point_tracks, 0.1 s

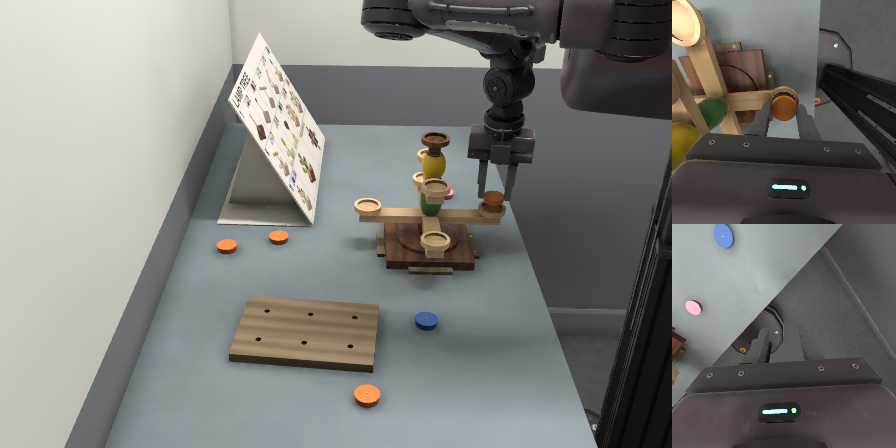R 404 -294 1653, -1 86 51, 66 -38 65, 43. L 289 -59 1356, -1 85 52, 98 11 -16, 36. Base. Camera 764, 1 -86 -51
0: (523.8, 37.6, 1.592)
1: (509.3, 94.7, 1.633)
2: (523.4, 87.2, 1.674)
10: (501.6, 130.3, 1.294)
11: (509.2, 192.2, 1.352)
12: (478.1, 189.2, 1.361)
base: (0.000, 0.000, 0.000)

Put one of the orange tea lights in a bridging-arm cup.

0: (523.8, 37.6, 1.592)
1: (509.3, 94.7, 1.633)
2: (523.5, 87.2, 1.674)
10: (500.7, 135.3, 1.294)
11: (507.2, 196.1, 1.355)
12: (478.5, 193.3, 1.363)
